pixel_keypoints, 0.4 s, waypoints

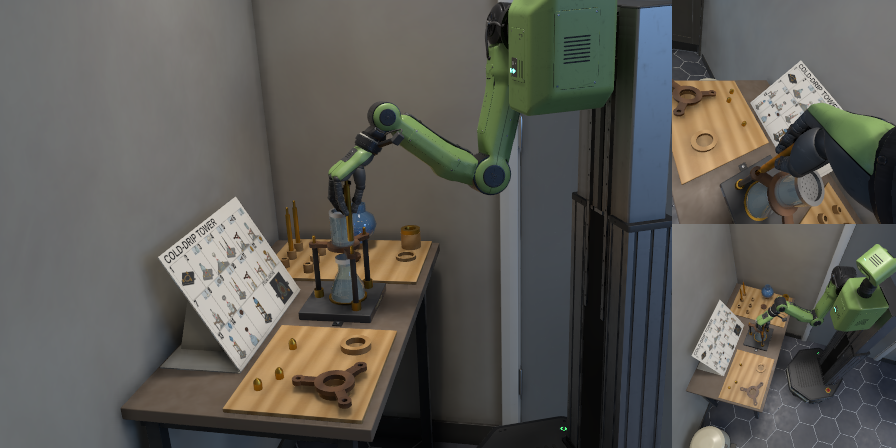R 34 -37 1678, 10 94 32, -95 19 -26, 5, tips 15 40 124, 21 61 127, 4 60 128, -10 40 66. Base. Camera 780, -8 -94 -32

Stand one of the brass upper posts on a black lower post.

R510413504518486503510489504t499513495i499496499m501493497r500500499 B500500500
